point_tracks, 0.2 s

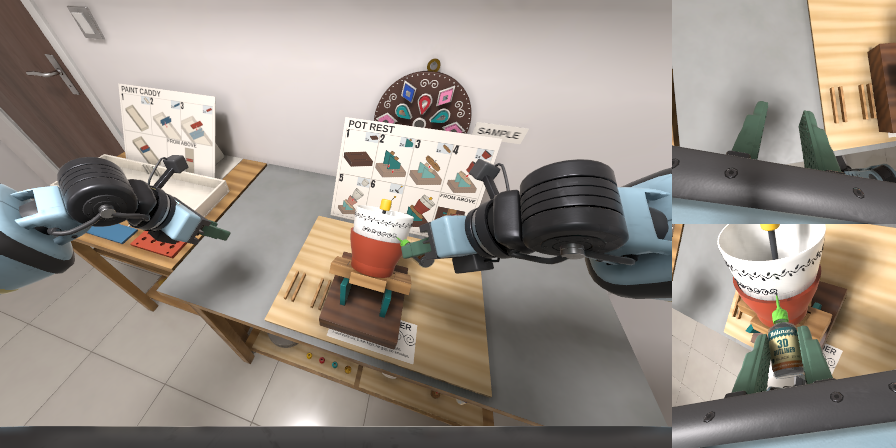R 138 45 418, -38 28 88, 92 -1 39, 29. L -249 13 522, 32 27 91, 81 43 -41, 34. Base. Head 0 47. Camera 1345, 0 -68 -73
0: (481.5, 232.3, 0.312)
1: (405.5, 250.6, 0.408)
2: (428.5, 249.1, 0.428)
10: (161.1, 211.4, 0.413)
11: (223.7, 234.8, 0.511)
12: (208.0, 223.6, 0.533)
base: (0.000, 0.000, 0.000)
head: (0.000, 0.819)

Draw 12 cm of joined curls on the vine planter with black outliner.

0: (479.9, 230.4, 0.315)
1: (405.6, 248.9, 0.412)
2: (427.2, 247.7, 0.431)
